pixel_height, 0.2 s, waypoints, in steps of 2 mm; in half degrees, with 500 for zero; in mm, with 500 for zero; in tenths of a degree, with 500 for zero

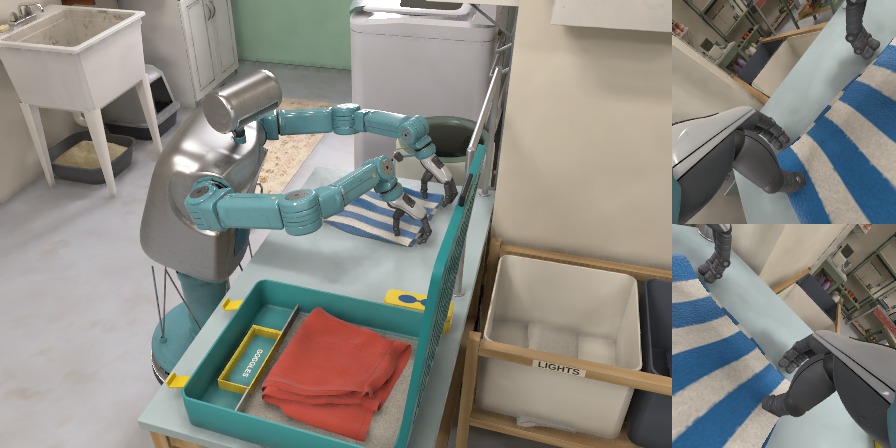R 165 1072 1464, -9 100 3, 94 9 -32, 50, tips 15 15 125, 21 79 125, 4 80 125. L 261 1073 1647, -7 100 5, -84 -9 54, 50, tips 15 -14 124, 21 -79 125, 4 -79 125. Base. Camera 1893, -2 57 82, 100 4 0

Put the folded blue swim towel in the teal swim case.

R408236407500500499495t500504500i500498500m500499500 L434199407500500500495t500496500i500503500m500501500 B500499500
